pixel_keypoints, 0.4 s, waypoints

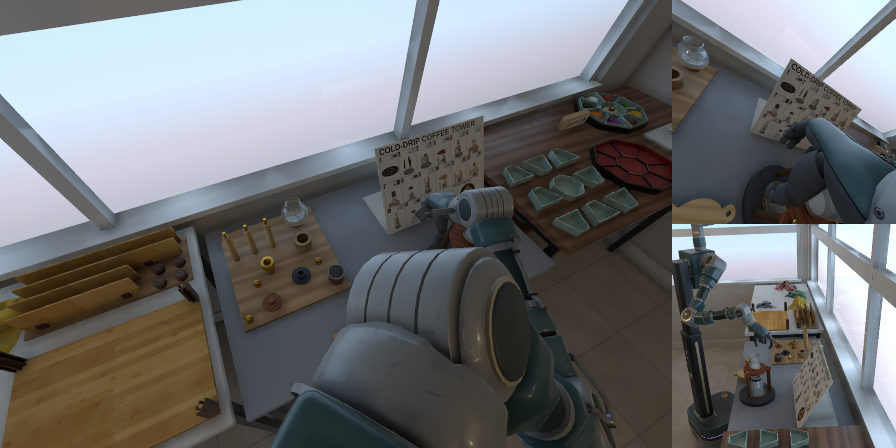R 242 6 747, 1 60 80, -11 -79 60, 63, tips 15 7 124, 24 85 125, 6 86 125, -10 40 66, -21 40 59. Base. Head -61 53. Camera 844, 0 -60 -80

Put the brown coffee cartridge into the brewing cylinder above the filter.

R544488562542550556536510553t500500500i500500500m500500500l500500500 B500500500 E501500
